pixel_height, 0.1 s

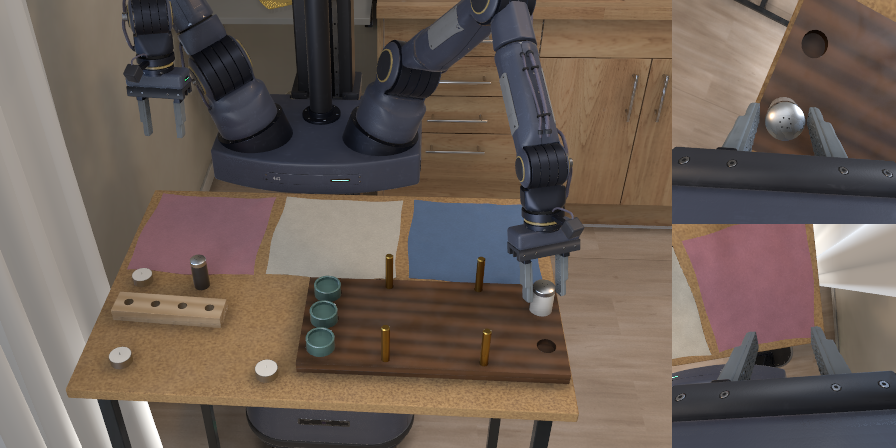R -357 810 1361, -2 99 -13, -98 0 19, 55. L 326 960 1041, 7 95 -30, -97 -1 -25, 50. Base. Camera 1026, -2 61 79, 100 3 0

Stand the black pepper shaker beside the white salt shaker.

R163129216500500500500 L545279091500500500500 B500500500
